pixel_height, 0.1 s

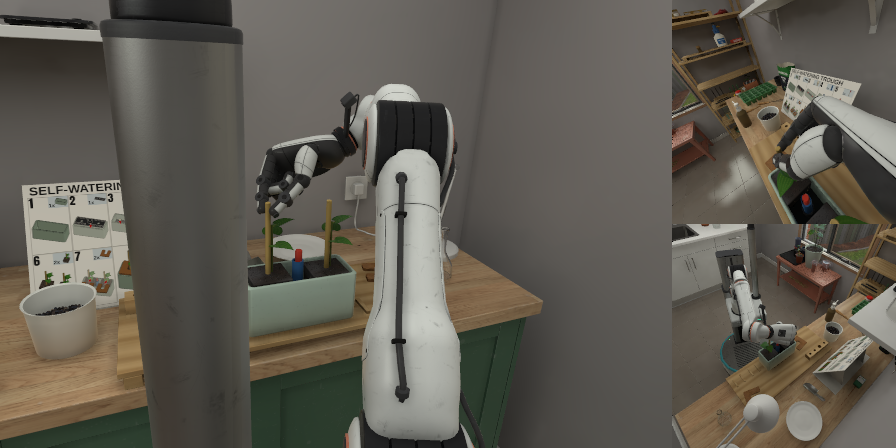R -116 285 837, -33 69 -64, -89 0 46, 0, tips 21 51 176, 23 78 178, 9 64 89, -14 61 79, -31 59 72. Base. Camera 579, 2 35 94, 100 -5 0

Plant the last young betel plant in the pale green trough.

R268207291500500500500t502512497i502488496m500499500r500500500l501500501 B500500500
